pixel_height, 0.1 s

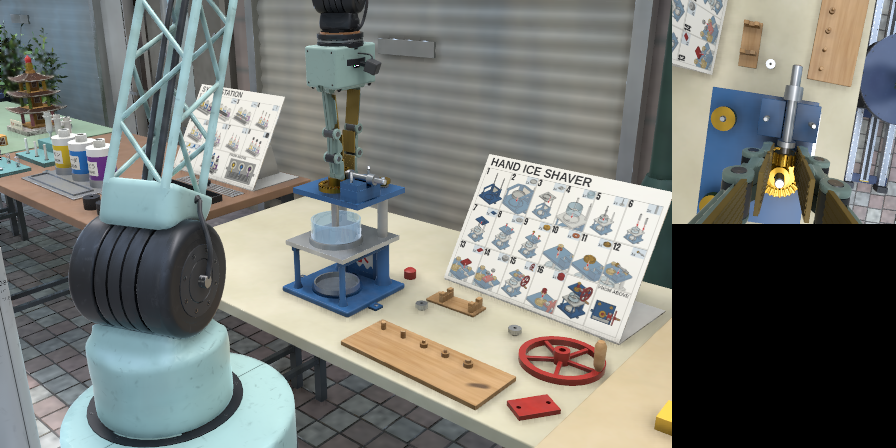R 5 389 1405, 0 100 0, -68 0 -73, 27. Base. Camera 686, -1 35 94, 100 3 0

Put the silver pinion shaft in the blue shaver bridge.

R343166292500500500474 B500500500
